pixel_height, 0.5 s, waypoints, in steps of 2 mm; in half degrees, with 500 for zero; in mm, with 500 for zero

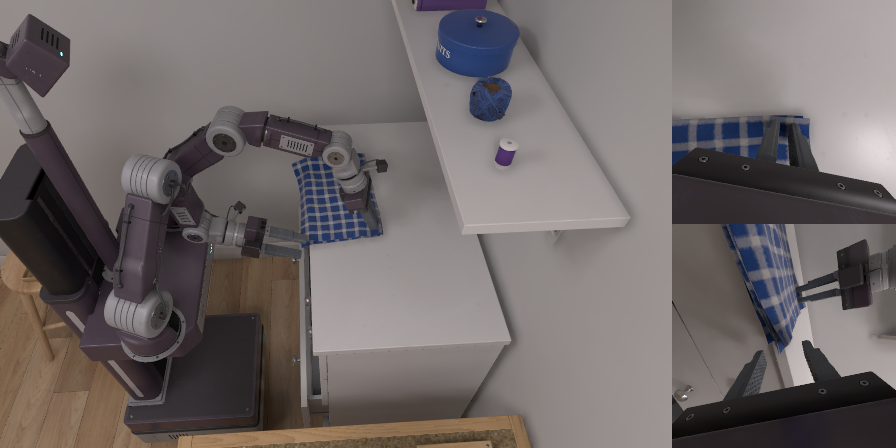R -96 978 749, 96 26 -4, 26 -96 1, 56. L 100 962 820, 37 93 -6, -14 0 -99, 16. Camera 1842, 0 76 65, 100 0 0

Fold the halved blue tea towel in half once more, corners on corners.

R291246431500499504500 L372217447500500500500
